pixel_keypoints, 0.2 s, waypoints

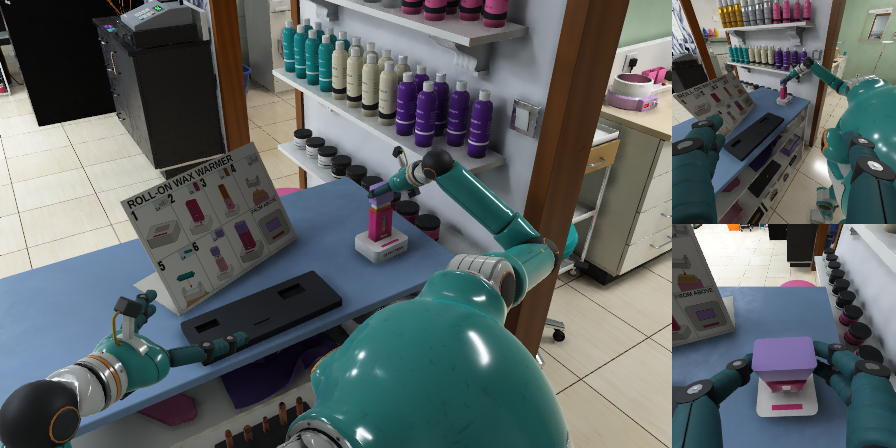R 123 -87 1449, -45 20 87, 81 -33 49, 54, tips 0 -35 145, 12 36 146, -12 35 146. L -196 132 745, 39 -24 89, 91 27 -33, 126, tips 0 75 145, 12 -74 147, -12 -74 147. Base. Camera 1752, -1 -84 -54

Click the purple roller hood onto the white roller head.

R571433502537457504554446499t500525493i500479495m500480496 L291706500 B500500500
